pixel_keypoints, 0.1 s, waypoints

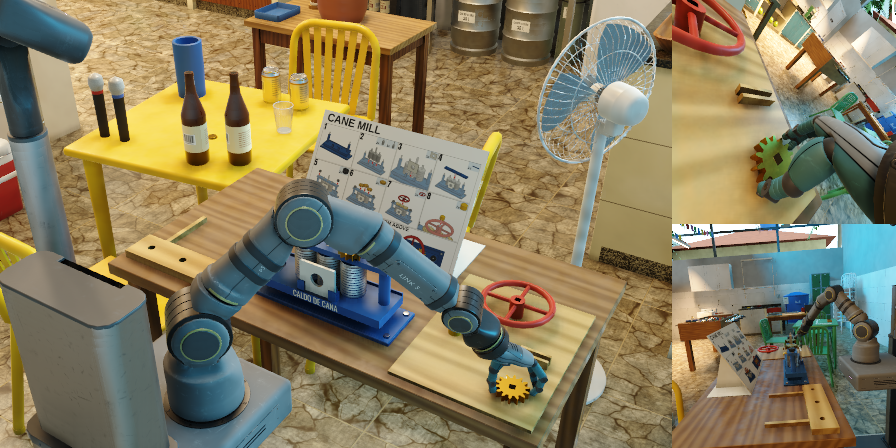R 315 291 1378, 0 85 52, 100 -2 2, 62, tips 13 5 105, 18 84 106, 3 75 105. Base. Camera 985, 0 -85 -52

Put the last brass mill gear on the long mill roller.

R682664500653742500696741500t500503500i500503499m500496500 B500500500
